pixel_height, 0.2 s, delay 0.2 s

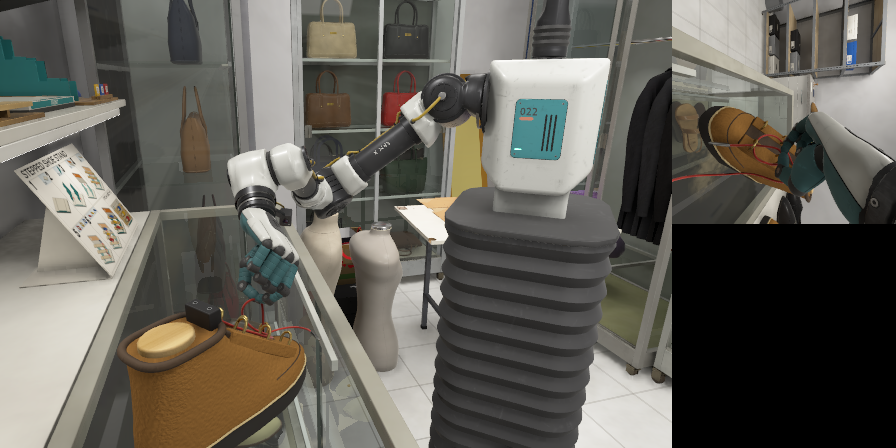R -120 311 587, -37 76 -54, 82 0 -57, 0, tips 17 39 107, 19 51 108, 7 45 62, -10 43 56, -22 41 51. Base. Camera 446, 0 31 95, 100 0 0

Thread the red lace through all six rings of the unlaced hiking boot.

R256321106497500502501t502514491i503488491m500500500r500500500l501499500 B500500500
